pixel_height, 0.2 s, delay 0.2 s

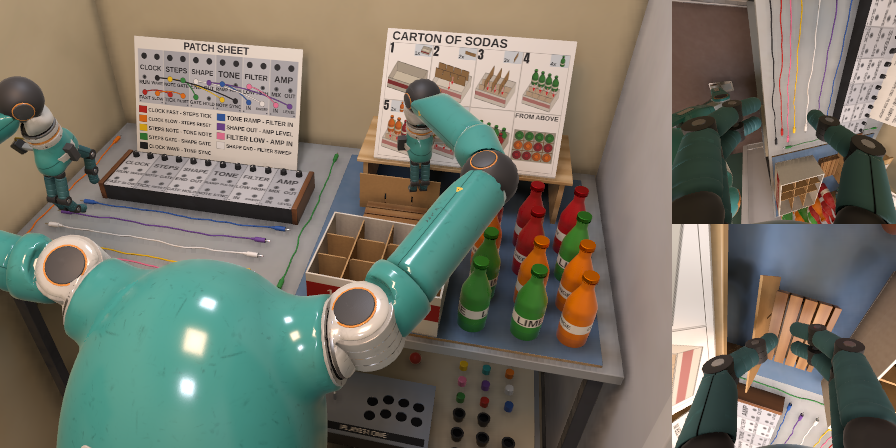R 167 812 1153, 2 99 16, 6 16 -98, 13, tips 0 -15 145, 12 14 147, -12 14 146. L -489 677 945, 9 96 27, 27 -28 92, 49, tips 0 34 145, 12 -32 147, -12 -33 146. Base. Camera 955, -1 63 78, 100 2 0

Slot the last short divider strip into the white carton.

R426172144506530502501t500500500i500500500m500500500 L083190278500500500501t500500500i500500500m500500500 B500500500
